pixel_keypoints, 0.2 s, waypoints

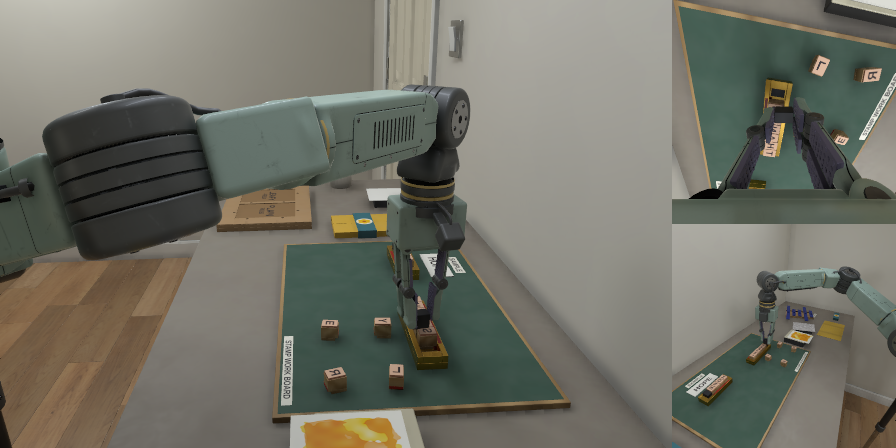R 110 107 698, 0 94 35, -98 8 -20, 23. Base. Camera 1226, -1 -94 -35

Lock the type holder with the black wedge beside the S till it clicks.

R600504482602635477587635487 B500500500
